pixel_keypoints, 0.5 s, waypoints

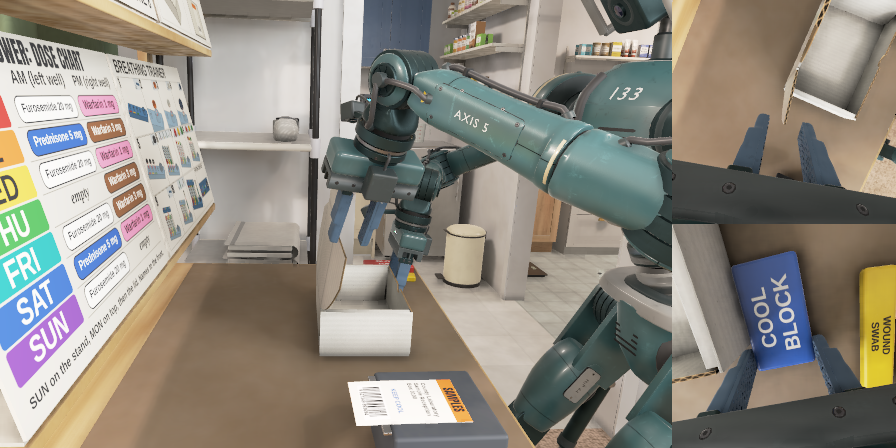R 114 121 1011, -23 95 23, -5 -25 97, 57. L 18 12 669, -27 81 52, 95 12 30, 31. Base. Camera 387, 3 -97 -24

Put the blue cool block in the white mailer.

R575456497562551503556535493 L541391500
